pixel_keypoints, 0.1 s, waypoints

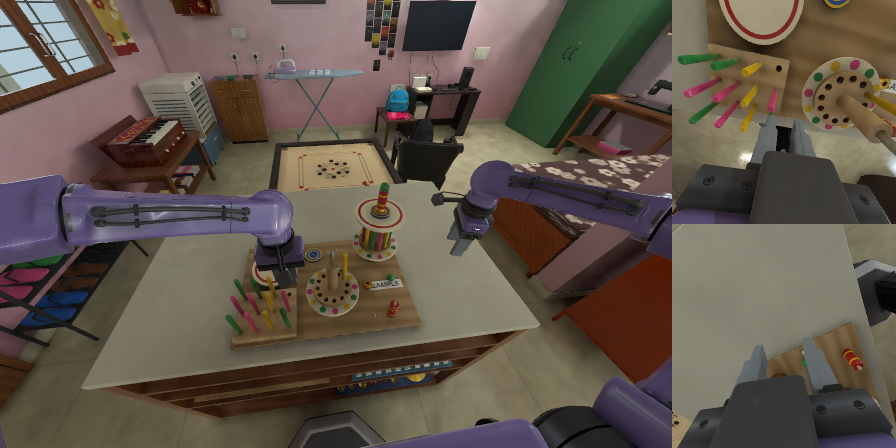R 332 55 625, 0 71 70, -20 69 -70, 48. L -115 130 534, 0 71 70, 99 -9 9, 21. Base. Camera 660, 0 -71 -70

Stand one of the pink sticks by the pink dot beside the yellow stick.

R636480500615515500619542501 L436550546454591540438596537 B500500499
